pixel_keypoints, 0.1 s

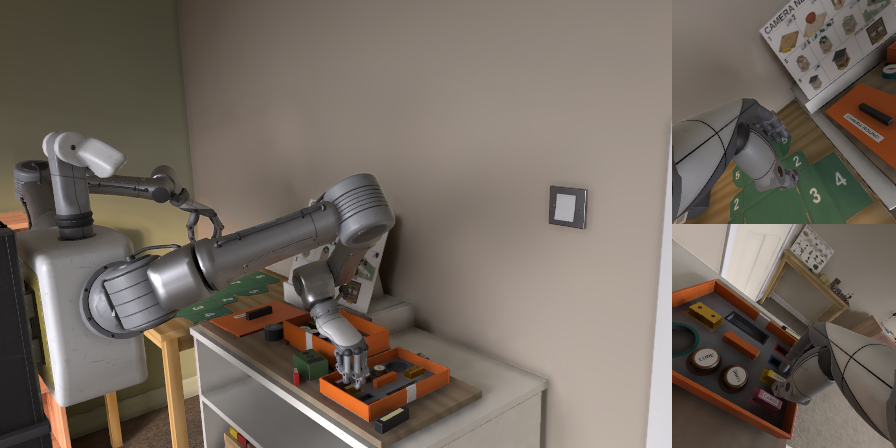R 35 337 1268, 4 98 21, 62 14 -77, 9, tips 16 33 134, 17 68 136, 7 47 77, -11 44 69. L -411 54 1855, 4 98 21, -83 15 -54, 54, tips 13 -16 134, 25 -86 135, 6 -86 135, -11 -87 131. Base. Camera 665, -4 -98 -21

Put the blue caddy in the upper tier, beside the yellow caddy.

R517640502514714505524722501t500500500i500500500m500500502r500500502 L366468500357527499382521501t500500500i500500500m500500500r500500500 B500500500
